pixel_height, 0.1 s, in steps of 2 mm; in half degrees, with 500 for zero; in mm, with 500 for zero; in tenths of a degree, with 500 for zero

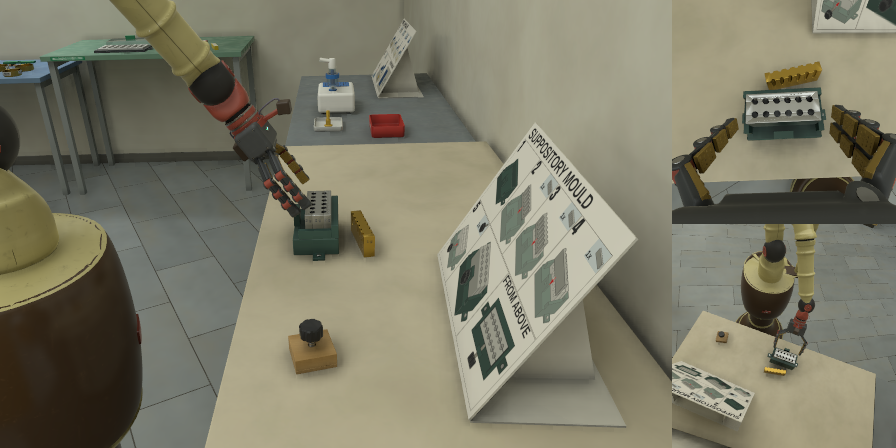R -73 448 1030, 57 82 0, 0 0 -100, 132. Base. Camera 1426, -1 45 90, 100 2 0

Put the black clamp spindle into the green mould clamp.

R300184501494493499500 B500500500
